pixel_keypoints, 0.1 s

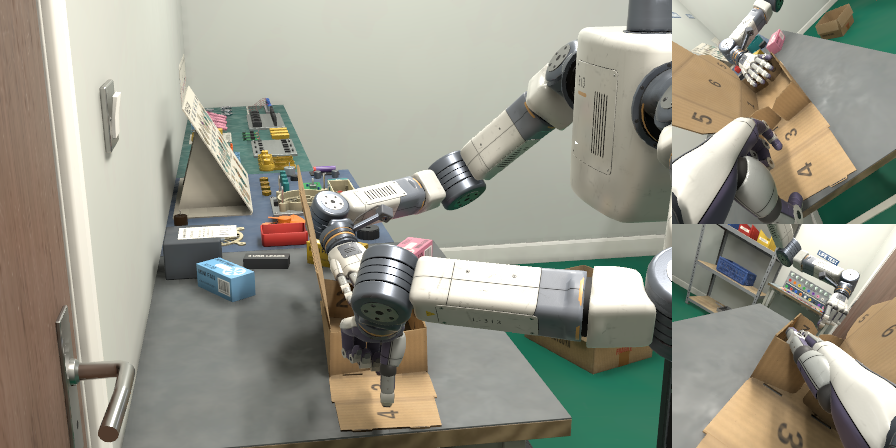R 74 155 1497, 30 95 -6, 18 -12 -98, 28, tips 51 105 74, 27 144 97, 4 153 102, -17 144 97, -40 124 83. L 62 212 1152, -1 93 36, 6 36 -93, 40, tips 15 -9 117, 15 -84 117, 6 -43 74, -10 -40 66, -21 -39 60. Base. Camera 582, -2 -96 -28

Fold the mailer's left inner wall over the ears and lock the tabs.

R521544502539643505546643501t497499503i500500500m500499500l500498502 L548641489544779496544743491t500495491i500504492m500500500r500500500l500500500 B500500500
